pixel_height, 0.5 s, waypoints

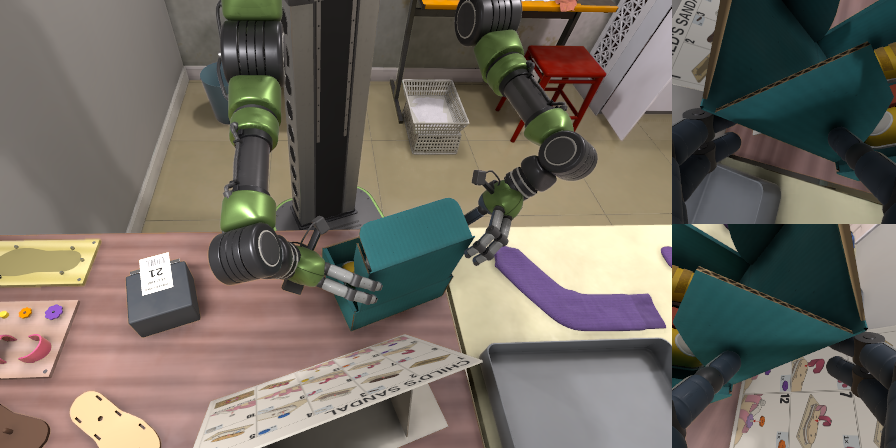R 66 600 328, 87 49 -2, 36 -66 -67, 62, tips 0 -41 145, 12 38 147, -12 39 146. L 263 600 410, -61 49 -62, -21 65 73, 63, tips 0 41 145, 12 -39 147, -12 -39 147. Base. Camera 795, 3 79 61, 100 -4 0

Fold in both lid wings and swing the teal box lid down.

R358279194490496498501t500500501i500500500m500500501 L458244194492504495498t500498501i500500500m500501500 B500500500
